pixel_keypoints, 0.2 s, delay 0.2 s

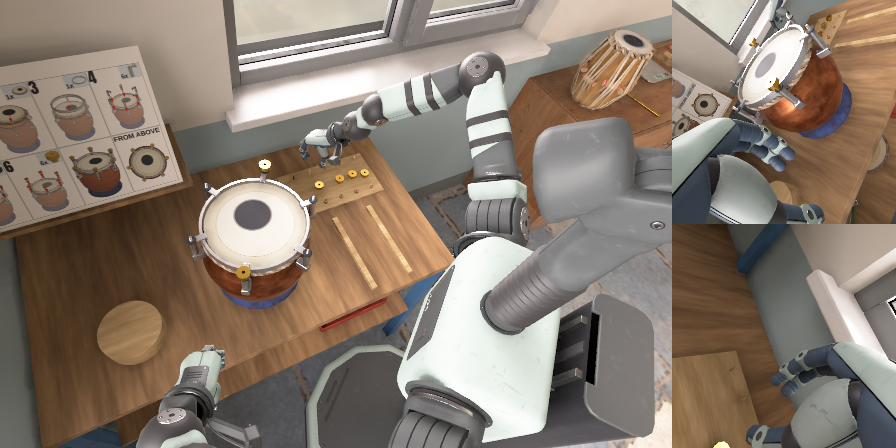R -61 -178 1103, -13 54 83, -83 -51 20, 38, tips 13 14 104, 20 65 105, 5 65 105, -8 34 55. L -193 253 634, -10 54 84, 9 84 -53, 43, tips 13 -12 105, 20 -67 105, 5 -67 105, -8 -34 55. Base. Camera 1012, 13 -54 -83

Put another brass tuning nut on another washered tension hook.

R491376589496423584478414578t500500500i500500500m500499500r500500500 L365707501378764502380706499t500500500i500500500m500499500r500500500 B500500500
